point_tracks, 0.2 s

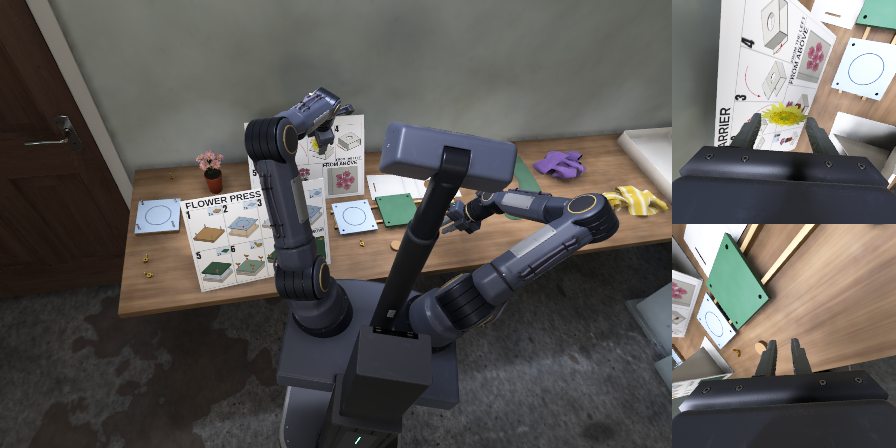R 362 13 1389, -53 38 76, 77 58 26, 20. L -58 -266 1320, -12 27 95, 34 92 -22, 64. Base. Camera 1172, 9 -60 -79
0: (468.7, 213.0, 1.298)
1: (437.0, 223.5, 1.384)
2: (445.3, 230.3, 1.394)
10: (320.5, 121.9, 1.205)
11: (321.4, 152.2, 1.311)
12: (312.9, 129.4, 1.329)
base: (0.000, 0.000, 0.000)

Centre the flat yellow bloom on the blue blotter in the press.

0: (468.7, 213.0, 1.298)
1: (437.1, 223.5, 1.384)
2: (445.3, 230.3, 1.394)
10: (310.3, 117.1, 1.191)
11: (314.6, 146.6, 1.300)
12: (301.0, 125.9, 1.312)
